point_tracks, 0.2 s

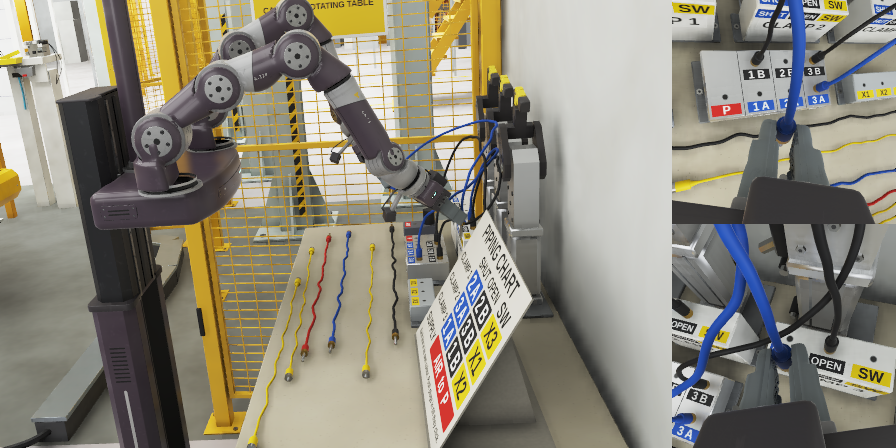R 264 -17 1565, 74 51 44, 36 26 -90, 13. L 135 -107 1836, 50 85 -17, -39 4 -92, 14. Base. Camera 702, -8 -95 -31
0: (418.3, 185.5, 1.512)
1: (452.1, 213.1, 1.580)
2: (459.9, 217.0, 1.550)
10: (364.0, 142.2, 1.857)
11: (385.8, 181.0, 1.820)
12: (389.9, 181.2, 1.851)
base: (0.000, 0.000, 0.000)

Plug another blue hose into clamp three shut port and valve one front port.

0: (430.3, 193.5, 1.527)
1: (465.5, 220.7, 1.589)
2: (470.2, 223.1, 1.571)
10: (365.0, 147.4, 1.855)
11: (387.9, 186.1, 1.825)
12: (390.3, 186.2, 1.843)
